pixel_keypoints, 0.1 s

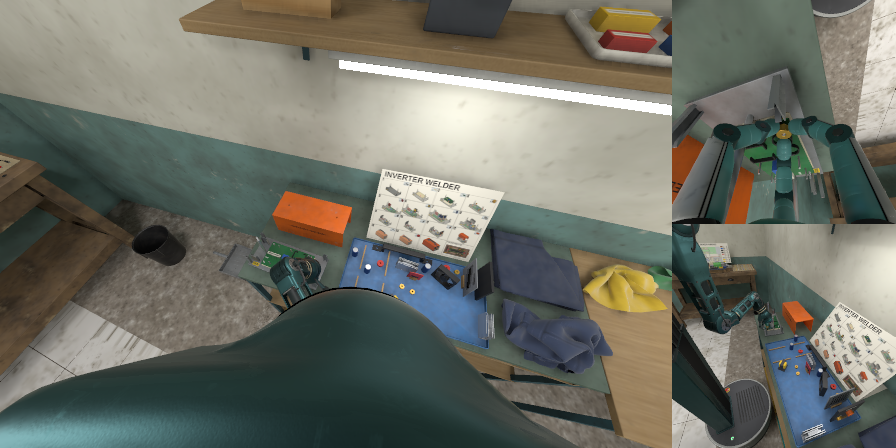R -125 195 842, -23 35 91, -93 21 -31, 16, tips 0 -15 151, 13 8 150, -17 10 152. Base. Camera 852, 0 -54 -84

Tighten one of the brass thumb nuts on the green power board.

R470565505472571505460580496t500497502i504502502m503498500 B500500500
